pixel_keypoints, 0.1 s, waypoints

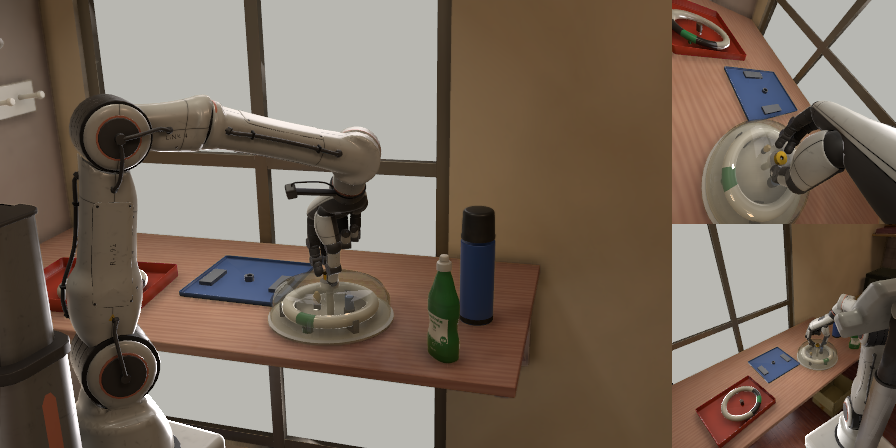R -15 92 1520, 4 95 31, -28 -29 92, 32, tips 21 40 176, 34 93 178, 9 94 178, -14 57 94, -30 55 84. Base. Camera 1433, -3 -95 -31

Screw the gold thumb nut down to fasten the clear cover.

R491481500504572505481564495t500500500i500500499m500500500r500501499l500501499 B500499500
